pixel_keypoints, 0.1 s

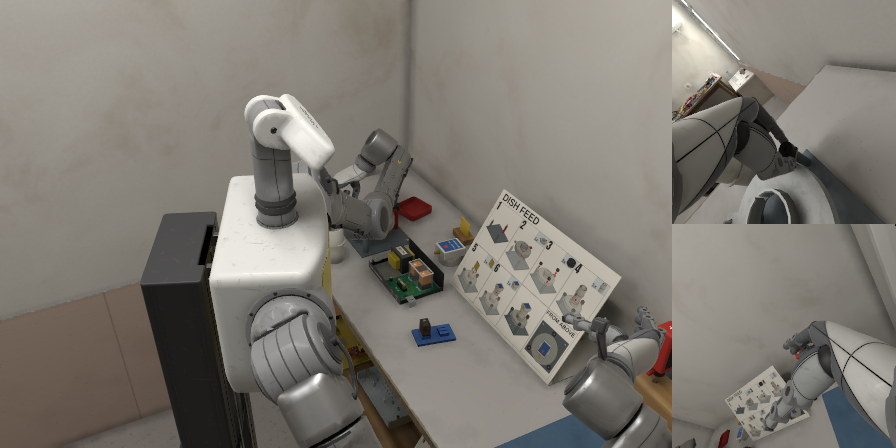R 438 149 1065, -9 -34 94, 99 3 10, 104, tips 9 -10 133, 25 112 135, 7 113 135, -11 113 131. L 27 -59 2032, 4 84 55, 100 -8 5, 11, tips 15 -31 134, 17 -69 136, 7 -47 78, -11 -43 69. Base. Camera 1165, -4 -83 -55

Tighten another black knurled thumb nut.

R807694500731635500804637500 L506419500511469499505470501t500493498i501508498m500500498r500500497 B500500500
